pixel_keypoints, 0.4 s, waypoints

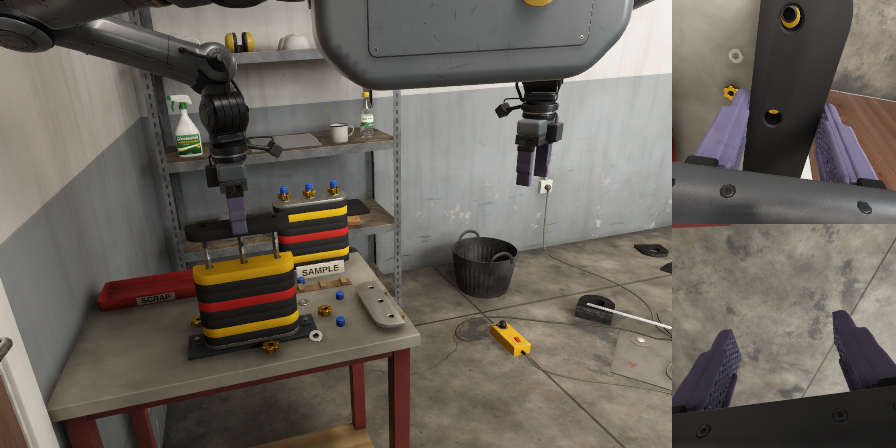R 423 -105 996, 5 93 36, 70 -29 65, 76. L -190 -4 897, 5 93 36, 25 33 -91, 53. Base. Camera 573, -5 -93 -36

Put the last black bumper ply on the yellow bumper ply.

R700342500 L394408502402507507401491497 B500500500
